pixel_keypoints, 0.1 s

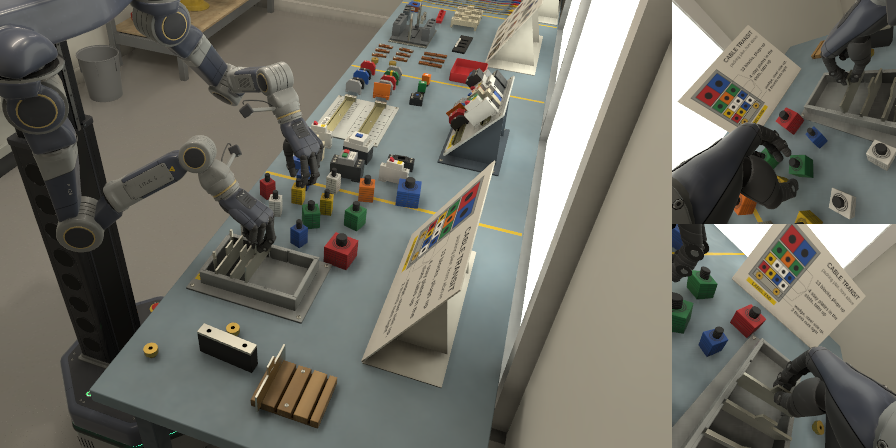R -170 43 1300, -2 82 58, 94 21 -27, 0, tips 15 40 125, 24 55 126, 7 55 125, -10 43 56, -22 42 51. L -89 -113 1439, -5 77 63, -65 -51 57, 32, tips 15 -23 124, 24 -70 125, 6 -71 125, -10 -40 66, -21 -39 60. Base. Camera 960, 5 -77 -63

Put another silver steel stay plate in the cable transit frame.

R418467502418533504426536504t501511497i499494498m499494497r500500500l501499501 L463365500455420501470437499t500500500i500500500m500500500r500500500l500500500 B500500500
